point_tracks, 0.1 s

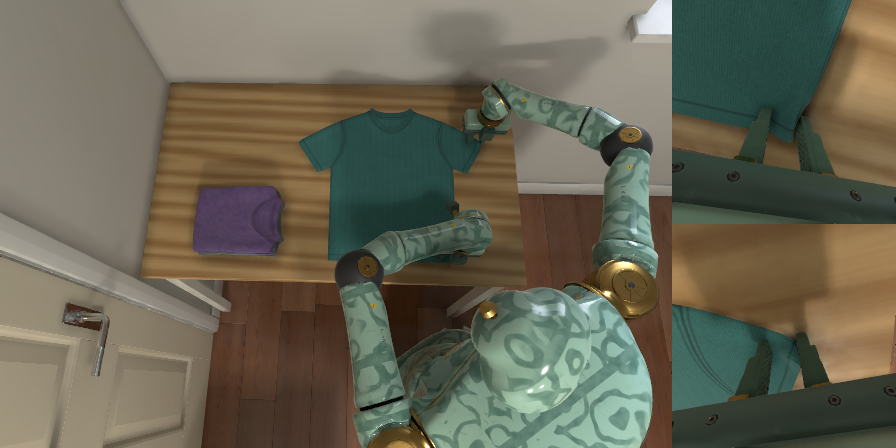R 383 -231 1331, -2 31 95, 100 3 1, 28. L 286 79 1232, -2 31 95, 100 3 1, 29. Base. Camera 2015, -3 -31 -95
0: (488.3, 116.1, 1.217)
1: (465.6, 138.6, 1.331)
2: (482.9, 139.2, 1.331)
10: (459.8, 241.0, 1.118)
11: (456.7, 254.2, 1.232)
12: (437.7, 253.5, 1.232)
base: (0.000, 0.000, 0.000)

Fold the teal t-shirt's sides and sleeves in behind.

0: (487.3, 116.7, 1.220)
1: (465.4, 139.2, 1.333)
2: (481.2, 139.7, 1.334)
10: (458.1, 240.9, 1.120)
11: (454.3, 254.1, 1.235)
12: (437.2, 253.5, 1.234)
